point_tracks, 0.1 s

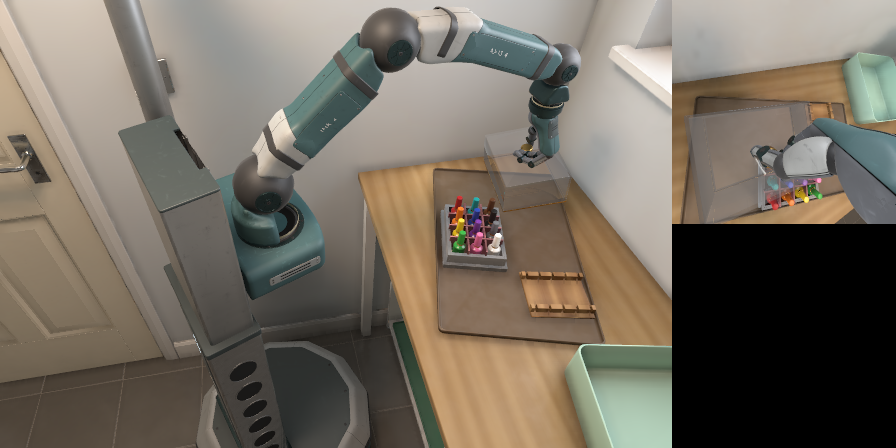R 417 -162 1110, -36 24 90, 53 85 -2, 0, tips 57 44 116, 21 48 120, 5 45 116. Base. Camera 908, -2 -70 -71
0: (558.8, 130.3, 1.002)
1: (515.8, 148.2, 1.110)
2: (520.5, 155.6, 1.110)
3: (0.057, 0.044, 0.116)
4: (0.021, 0.048, 0.120)
5: (0.005, 0.045, 0.116)
base: (0.000, 0.000, 0.000)

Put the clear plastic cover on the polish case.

0: (544.6, 134.3, 0.968)
1: (502.6, 151.6, 1.078)
2: (507.2, 159.4, 1.077)
3: (0.050, 0.047, 0.118)
4: (0.021, 0.045, 0.119)
